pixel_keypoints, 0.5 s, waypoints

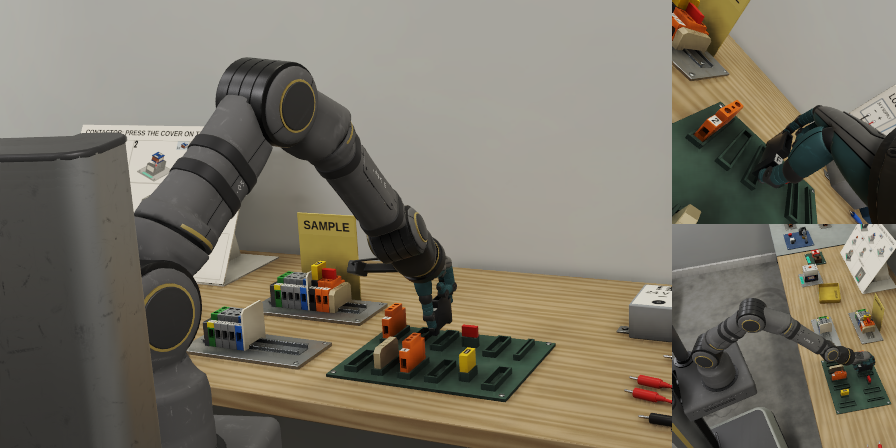R 151 122 1534, 20 86 46, 44 -50 74, 37, tips 13 4 105, 13 71 106, 5 37 59. Base. Camera 555, -7 -97 -24

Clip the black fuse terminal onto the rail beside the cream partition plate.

R510489505520608508532584501t501521498i501482498m500500496 B500501500
